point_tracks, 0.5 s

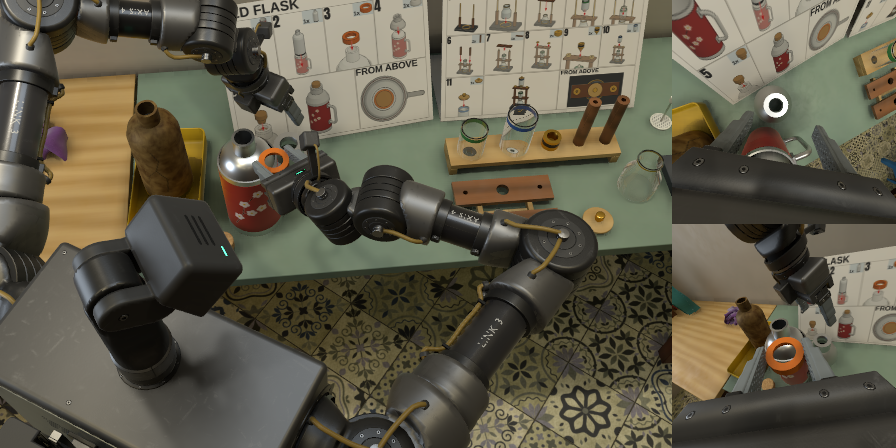R -100 -103 1284, -49 -42 77, 84 -46 28, 49. L -107 -207 1420, 27 30 92, 84 39 -38, 82. Base. Camera 1320, 0 -52 -85
0: (307.8, 187.8, 1.192)
1: (255.4, 169.1, 1.275)
2: (291.8, 150.5, 1.294)
10: (251.1, 77.2, 1.310)
11: (298.8, 118.1, 1.401)
12: (252.8, 98.8, 1.439)
base: (0.000, 0.000, 0.000)

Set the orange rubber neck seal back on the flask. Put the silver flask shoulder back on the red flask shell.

0: (271.2, 159.7, 1.223)
1: (228.9, 139.0, 1.310)
2: (261.2, 125.8, 1.325)
10: (283.6, 90.7, 1.412)
11: (313.6, 134.8, 1.511)
12: (261.0, 129.5, 1.518)
